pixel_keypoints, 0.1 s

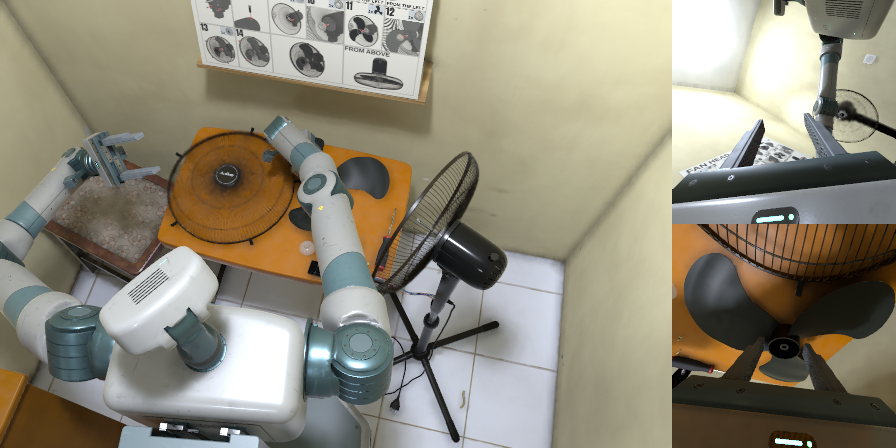R -24 -140 1802, 47 38 80, -1 -90 43, 72. L -435 -159 1397, 82 -4 -56, 32 85 41, 74. Base. Camera 2259, -3 -44 -90

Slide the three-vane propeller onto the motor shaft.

R471399500491439505491417495 L277402500319422500300366500 B500500500
